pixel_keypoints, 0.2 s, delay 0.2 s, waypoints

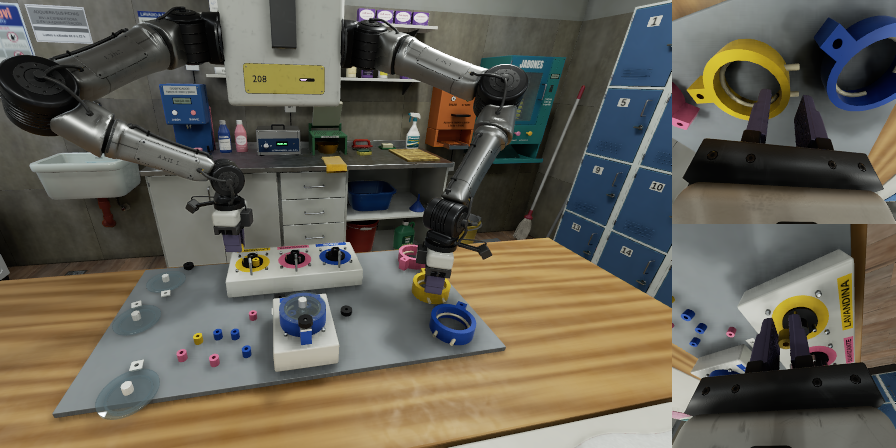R -251 52 774, -1 91 41, 3 -41 91, 15. L 233 142 745, -2 91 42, -24 40 -88, 30. Base. Camera 504, 2 -91 -42

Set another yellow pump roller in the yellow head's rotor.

R395468521400537531402531513 L604521500596596500595578500 B500500500
